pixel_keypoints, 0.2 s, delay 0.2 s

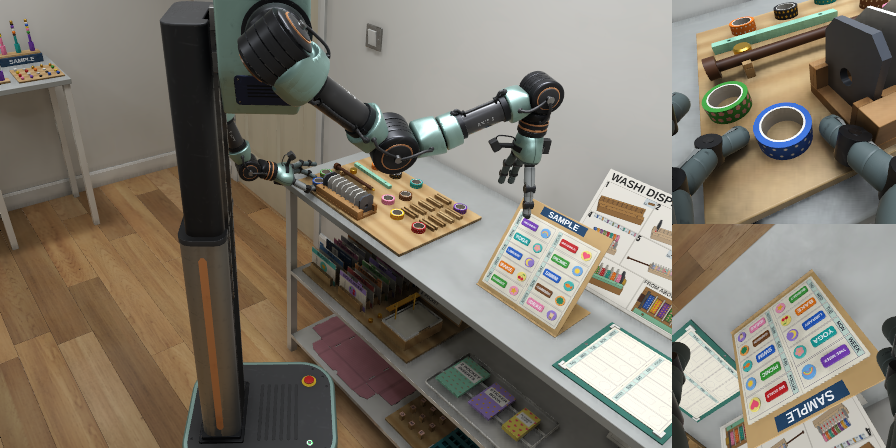R 401 -67 1299, -4 84 54, -5 -55 84, 126, tips 0 -75 146, 12 74 147, -12 74 147. L -64 -141 1887, 87 14 47, 25 70 -67, 67, tips 0 33 146, 12 -71 147, -12 -32 147. Base. Camera 943, 4 -84 -55

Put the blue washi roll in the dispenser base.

R690380500689479500669430500 L446423500481446502476423499t500495502m500508502 B500500500
